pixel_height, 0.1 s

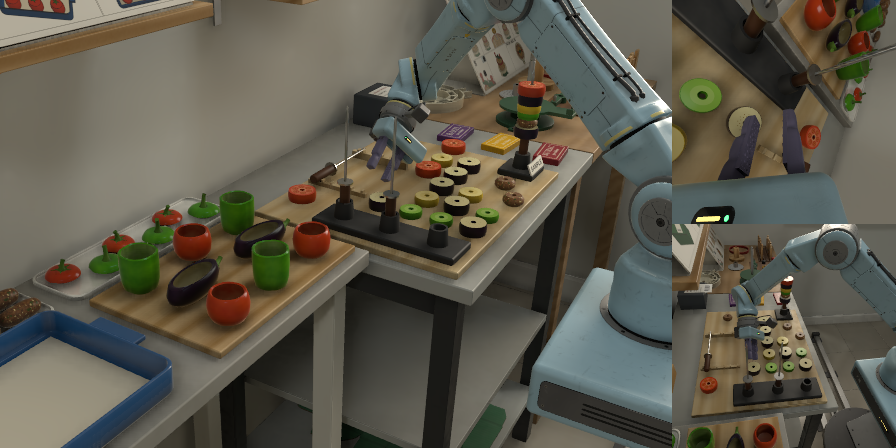R 82 536 1322, -41 61 -68, -69 -69 -20, 29. Camera 636, 1 45 90, 100 -2 0

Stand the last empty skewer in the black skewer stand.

R369159102523476518500
